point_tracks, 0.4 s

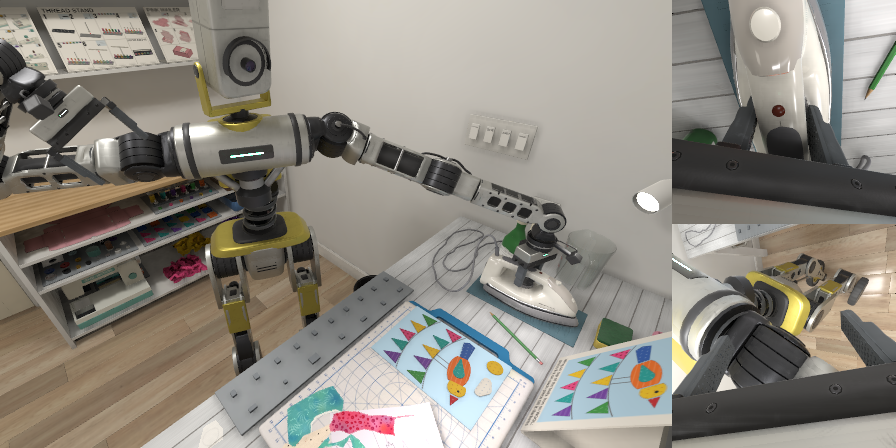R -426 -134 635, 51 56 65, -53 80 -27, 110. L 546 159 928, 2 84 54, -92 23 -31, 45. Base. Camera 1489, -2 -84 -54
0: (52.8, 106.6, 0.557)
1: (141.6, 131.2, 0.653)
2: (94.5, 180.3, 0.617)
10: (537.8, 244.8, 0.863)
11: (516.2, 281.5, 0.918)
12: (532.9, 275.2, 0.938)
base: (0.000, 0.000, 0.000)

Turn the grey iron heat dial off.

0: (52.8, 106.9, 0.557)
1: (141.5, 131.4, 0.653)
2: (94.4, 180.5, 0.617)
10: (538.0, 244.8, 0.861)
11: (515.0, 281.9, 0.915)
12: (534.4, 274.8, 0.938)
